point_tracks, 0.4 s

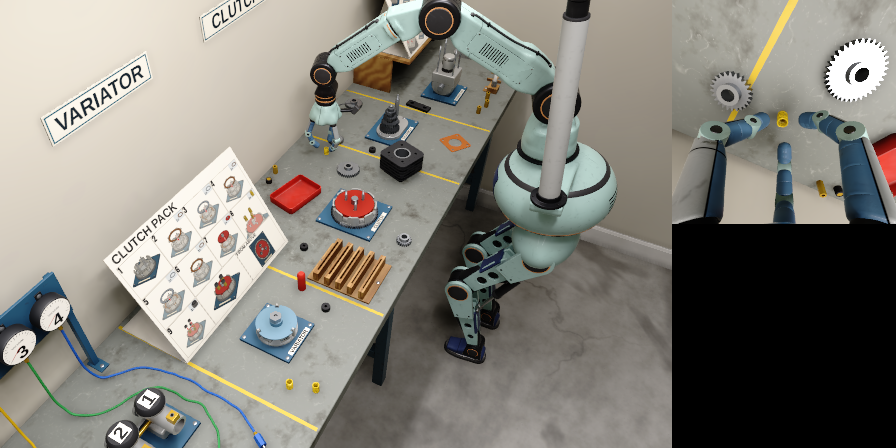R -31 -250 1760, 0 71 70, -41 64 -65, 39, tips 0 -27 147, 24 14 146, -23 14 146. Base. Camera 1111, 0 -71 -71
0: (324.6, 108.8, 1.675)
1: (329.1, 136.8, 1.779)
2: (321.0, 147.2, 1.740)
3: (0.000, -0.027, 0.147)
4: (0.024, 0.014, 0.146)
5: (-0.023, 0.014, 0.146)
base: (0.000, 0.000, 0.000)

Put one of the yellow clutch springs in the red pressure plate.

0: (325.0, 111.9, 1.684)
1: (328.8, 140.4, 1.784)
2: (322.1, 149.1, 1.753)
3: (0.000, -0.022, 0.147)
4: (0.020, 0.012, 0.146)
5: (-0.019, 0.011, 0.146)
